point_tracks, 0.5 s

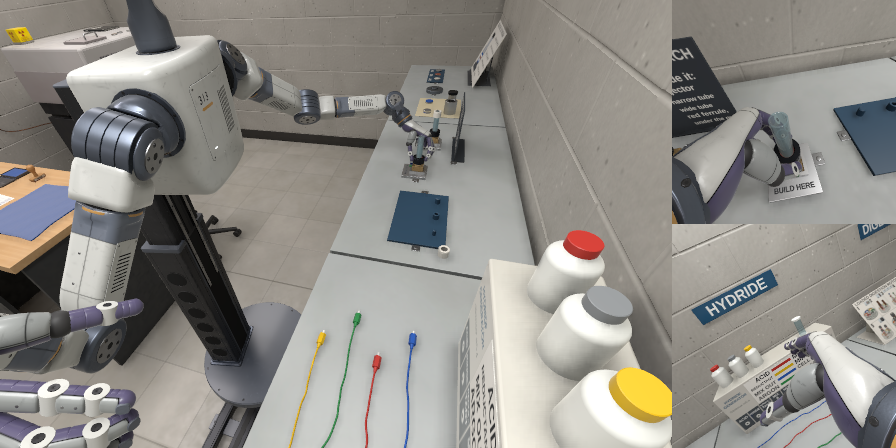R -176 104 265, 88 -2 47, 44 38 -81, 96, tips 15 -12 123, 21 106 124, 4 106 125, -13 107 122, -28 104 102. L 309 -246 1186, -1 98 19, -99 -4 15, 35, tips 20 -20 125, 25 -70 126, 5 -70 124, -10 -43 56, -22 -42 51. Base. Camera 1513, -6 -76 -65
0: (-98.2, 386.5, 0.208)
1: (128.1, 307.5, 0.312)
2: (114.3, 408.5, 0.218)
3: (0.015, -0.012, 0.123)
4: (0.021, 0.106, 0.124)
5: (0.004, 0.106, 0.125)
6: (-0.013, 0.107, 0.122)
7: (-0.028, 0.104, 0.102)
10: (420.2, 122.9, 1.163)
11: (410.8, 156.6, 1.190)
12: (425.9, 156.7, 1.182)
13: (0.020, -0.020, 0.125)
14: (0.025, -0.070, 0.126)
15: (0.005, -0.070, 0.124)
16: (-0.010, -0.043, 0.056)
17: (-0.022, -0.042, 0.051)
base: (0.000, 0.000, 0.000)

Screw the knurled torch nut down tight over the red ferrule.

0: (-97.9, 385.7, 0.208)
1: (128.2, 307.1, 0.312)
2: (114.4, 407.8, 0.218)
10: (420.2, 122.9, 1.164)
11: (407.9, 156.4, 1.192)
12: (428.4, 156.7, 1.181)
13: (0.016, -0.012, 0.125)
14: (0.024, -0.081, 0.125)
15: (0.006, -0.080, 0.125)
16: (-0.010, -0.041, 0.062)
17: (-0.021, -0.040, 0.055)
